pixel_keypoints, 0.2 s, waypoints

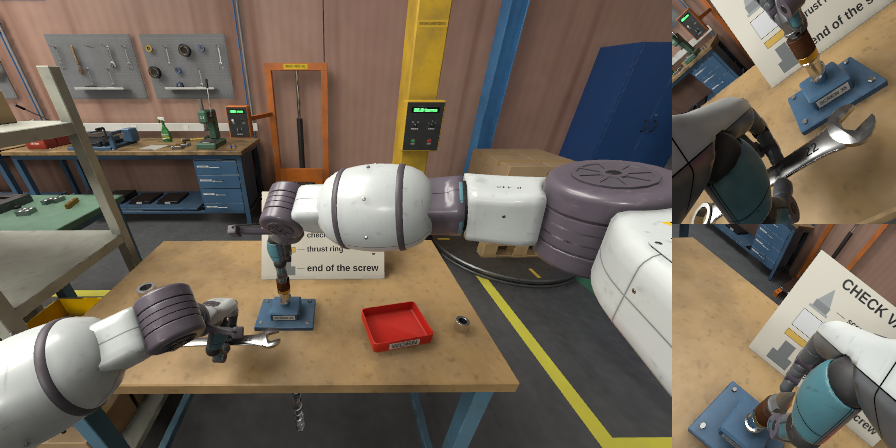R -139 121 694, -2 89 45, -18 -45 88, 15, tips 22 33 153, 23 83 155, 8 54 93. L -256 284 624, -5 87 48, 6 49 -87, 6, tips 25 -39 133, 26 -77 135, 9 -55 79. Base. Camera 594, 0 -88 -47

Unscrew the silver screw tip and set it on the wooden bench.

R441508496443573505448564494t499502500i500497500m500500500 L382623498389684504392673494t501490496i502510496m500500500 B500500500
